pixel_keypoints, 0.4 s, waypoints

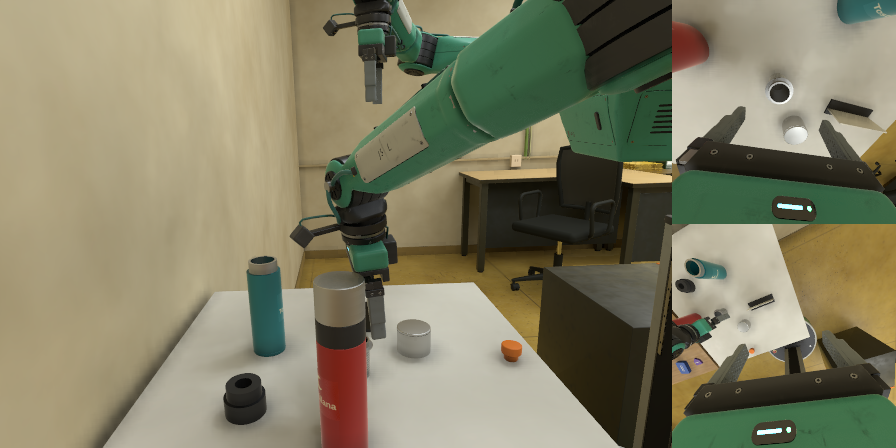R 79 -263 863, 4 97 23, 20 -24 95, 110. L 54 130 650, 11 93 36, -10 -35 93, 110. Camera 388, -4 -97 -23

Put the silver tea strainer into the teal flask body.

R536217500533307500540312500 L515533523514618502521675493
